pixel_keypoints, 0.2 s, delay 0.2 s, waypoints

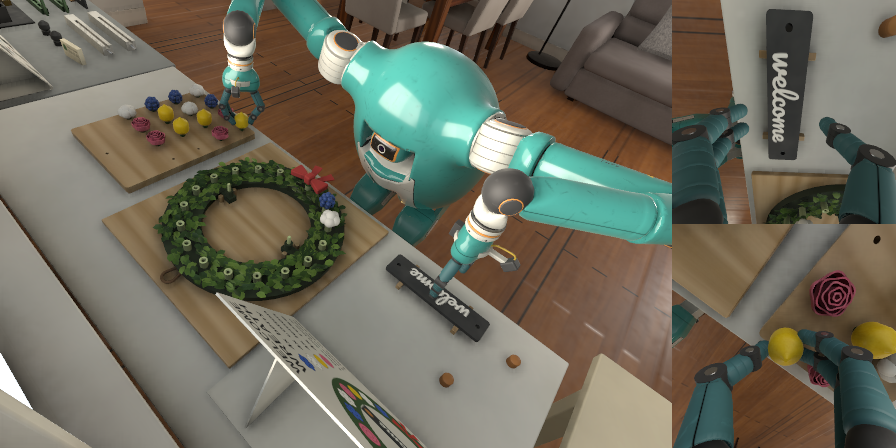R -257 -289 1006, -16 66 73, -99 -8 -15, 27, tips 0 -22 145, 12 22 146, -12 22 146. L 223 105 729, -16 65 74, -67 48 -56, 80, tips 0 49 146, 12 -48 147, -12 -48 147. Base. Camera 1413, 16 -66 -74

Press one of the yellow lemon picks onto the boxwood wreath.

R405263476413330477400328479t500529486i500476491m500476491 L636521500596600497623556502t500500500i500500500m500500500 B499500500
